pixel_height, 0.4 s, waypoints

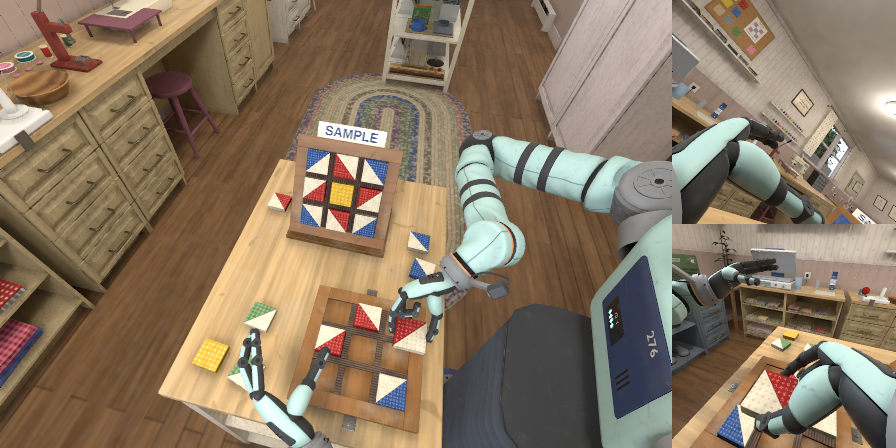R 144 555 220, -15 76 -63, -97 0 24, 33, tips 12 7 105, 13 68 106, 6 37 53. L -50 451 157, 17 -14 98, 95 29 -12, 81, tips 13 10 103, 18 -89 104, 3 -89 105. Base. Camera 705, 2 77 64, 100 -3 0

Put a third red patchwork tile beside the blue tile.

R400348060500498500485t501515499i501485498m500500500 L289345254500500500500 B500500500
